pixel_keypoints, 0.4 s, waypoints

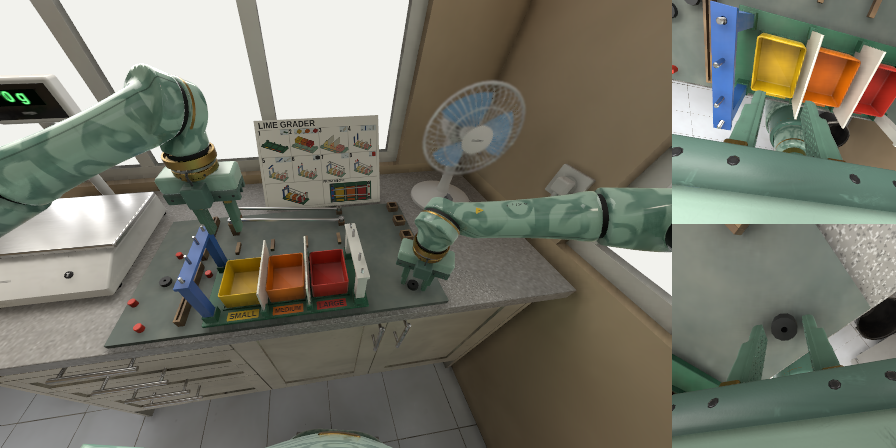R 196 146 562, 0 72 69, 92 26 -27, 38. L -213 3 427, 0 72 70, 99 -9 9, 38. Base. Camera 532, 0 -72 -70

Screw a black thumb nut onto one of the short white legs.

R589543510564582509587594509 L362418500
